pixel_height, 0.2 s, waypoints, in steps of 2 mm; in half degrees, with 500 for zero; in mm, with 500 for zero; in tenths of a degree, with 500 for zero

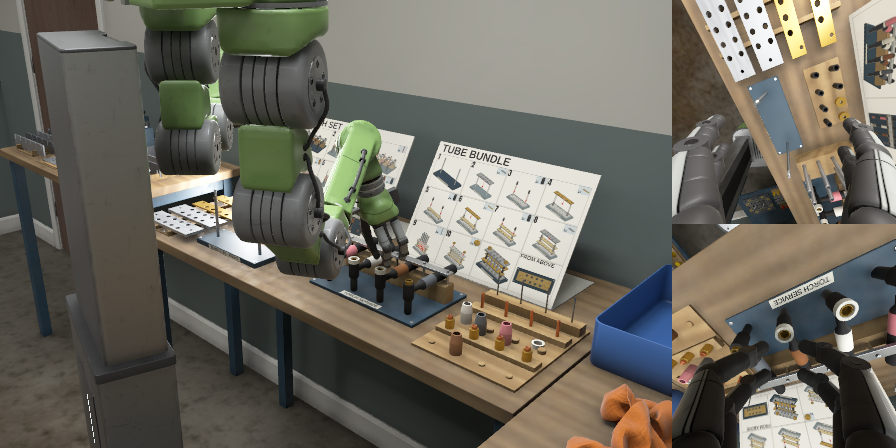R 108 561 1302, 27 96 11, -38 0 93, 32, tips 18 -24 146, 18 24 147, -18 23 146, -18 -23 146. L -257 460 1661, 0 100 0, 92 0 40, 126, tips 18 74 147, 18 -74 147, -18 -74 147, -18 74 147. Base. Camera 1529, 0 35 93, 100 0 0

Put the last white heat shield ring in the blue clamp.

R398246494500485500501i500500500m500500500r500500500 L233160534 B500500500
